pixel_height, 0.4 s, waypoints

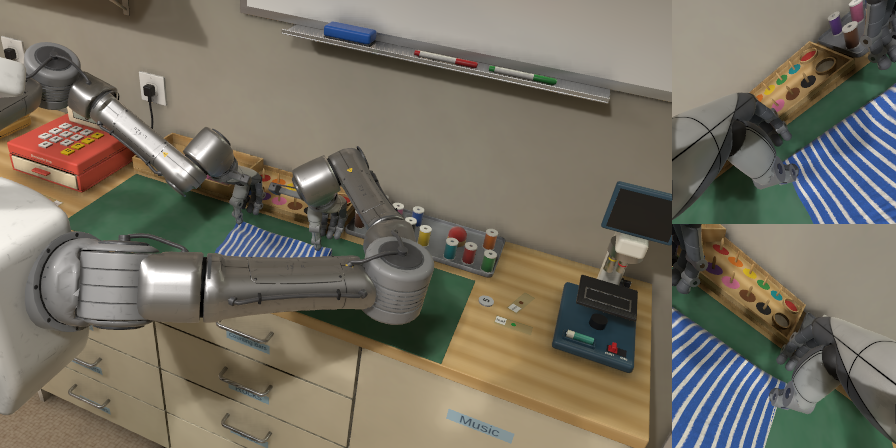R 24 803 1123, -1 100 -1, 36 1 93, 36, tips 14 24 134, 25 77 135, 6 76 135, -11 76 131. L -152 802 1203, -1 100 -1, -46 -1 -89, 36, tips 14 -25 134, 25 -77 135, 6 -77 135, -11 -77 131. Base. Camera 851, 4 56 83, 100 -7 0

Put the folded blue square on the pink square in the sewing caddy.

R319244028502502499497t500503500i500499500m500499500r500500500 L245220029502502499492t500496499i500502500m500502500 B500500500
